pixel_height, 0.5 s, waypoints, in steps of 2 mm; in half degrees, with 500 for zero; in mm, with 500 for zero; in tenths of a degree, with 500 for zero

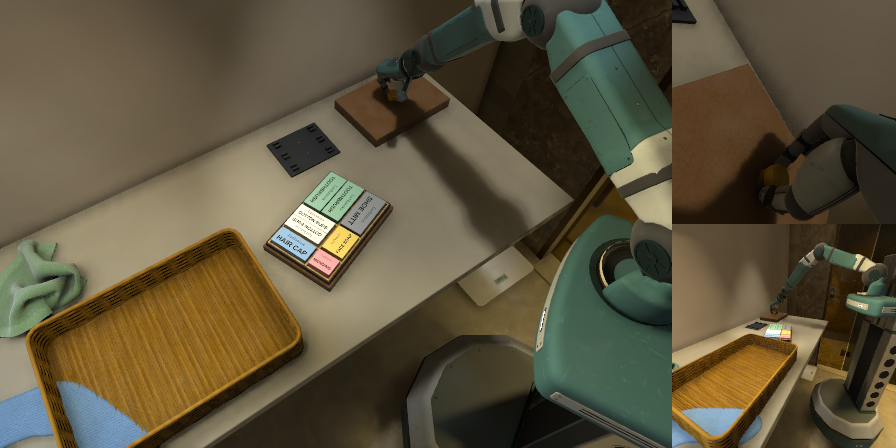R 145 835 939, 18 97 17, -68 0 74, 10, tips 15 30 124, 16 66 125, 6 44 70. Base. Camera 1704, 0 84 55, 100 0 0

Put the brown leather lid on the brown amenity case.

R391097437492516511490t502519494i502484495m500500496
